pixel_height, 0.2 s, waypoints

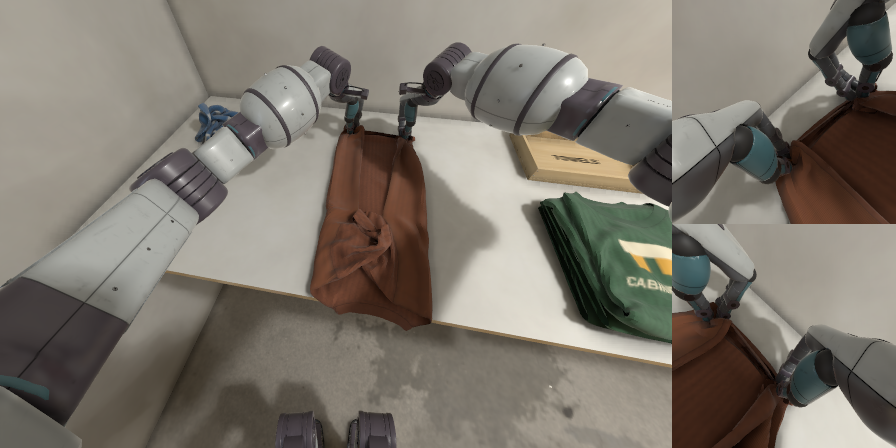R 234 467 711, 0 100 -7, -8 7 99, 0, tips 21 47 153, 29 64 155, 4 59 154. L 58 470 747, 2 100 3, -43 3 -90, 0, tips 20 -45 153, 31 -60 154, 3 -60 154. Base. Head 0 55. Camera 493, 0 82 58, 100 0 0

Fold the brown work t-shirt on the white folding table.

R403132025501500500500t505533485i500477489m503489494 L351126025500500500500t506464485i497523489m504510494 B499500500
